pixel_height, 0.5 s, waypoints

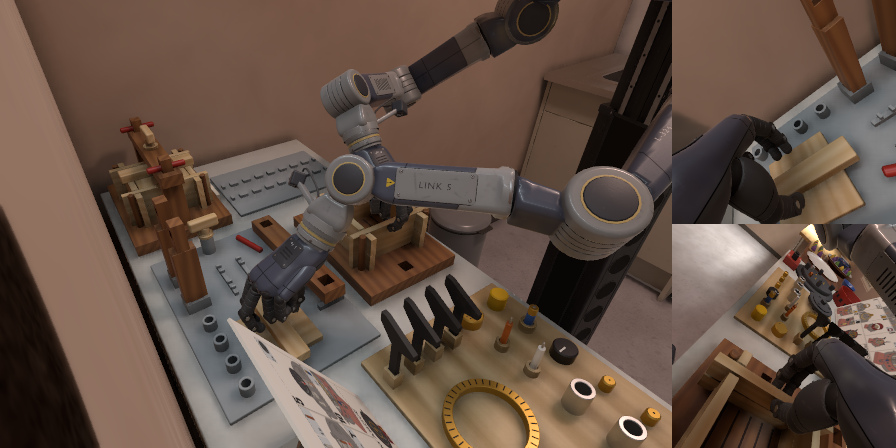R 100 449 620, 5 100 -6, 54 -8 -84, 7, tips 15 36 124, 23 58 125, 6 58 125, -10 42 56, -22 42 51. L -92 490 436, -7 100 -4, 82 8 57, 46, tips 15 -16 124, 24 -78 125, 6 -78 125, -10 -40 66, -22 -39 60. Base. Camera 549, 0 59 81, 100 0 0

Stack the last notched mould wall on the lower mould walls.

R390220100500500500503t500498500i500502500m500502500r500500500l501500500 L276319041498498501487t500493500i500508500m500508500r500500499l500500500 B500500500
